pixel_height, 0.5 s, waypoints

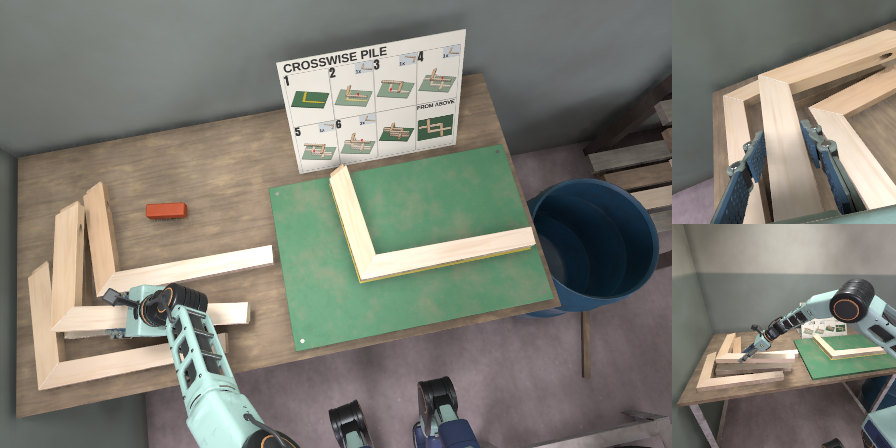R -493 976 79, -75 67 -2, -3 -1 100, 50. Base. Camera 1061, -2 96 28, 100 2 0

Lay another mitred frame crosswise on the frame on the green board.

R166298093500561500490 B500500500
